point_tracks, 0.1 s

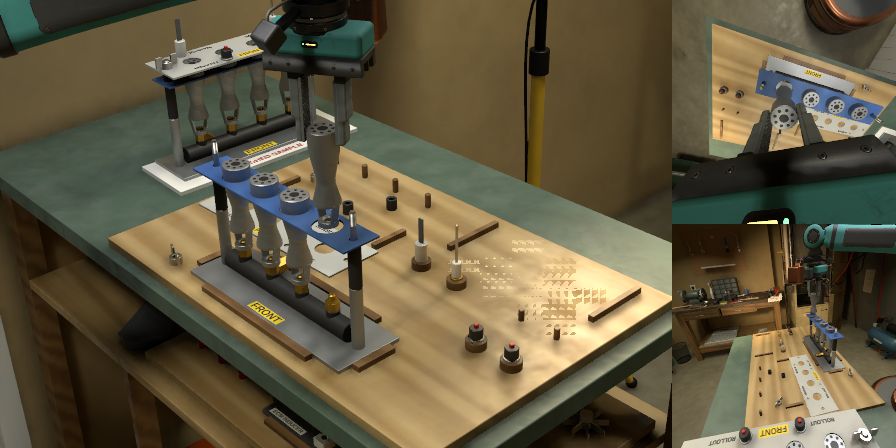R -14 -102 1161, 5 88 48, -94 -13 32, 35. Camera 1608, -5 -87 -48
0: (316.0, 23.3, 1.104)
1: (345.4, 132.0, 1.152)
2: (298.8, 127.0, 1.170)

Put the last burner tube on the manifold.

0: (316.8, 30.7, 1.108)
1: (341.9, 138.2, 1.158)
2: (303.7, 134.1, 1.173)
